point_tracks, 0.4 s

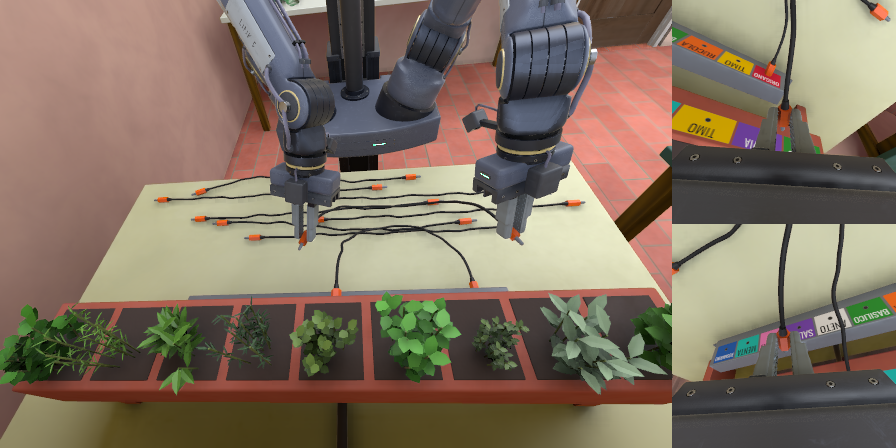R -57 16 560, -5 87 49, 94 21 -27, 14. L 265 3 457, 20 79 58, 93 -34 14, 14. Base. Camera 583, -10 -61 -78
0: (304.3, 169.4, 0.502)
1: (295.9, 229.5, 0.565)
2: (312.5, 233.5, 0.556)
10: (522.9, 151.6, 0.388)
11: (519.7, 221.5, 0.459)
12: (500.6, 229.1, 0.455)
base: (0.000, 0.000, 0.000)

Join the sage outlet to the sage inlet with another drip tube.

0: (303.2, 210.9, 0.542)
1: (304.4, 265.5, 0.599)
2: (314.3, 265.8, 0.597)
10: (532.9, 189.5, 0.388)
11: (519.2, 258.4, 0.456)
12: (505.8, 260.0, 0.457)
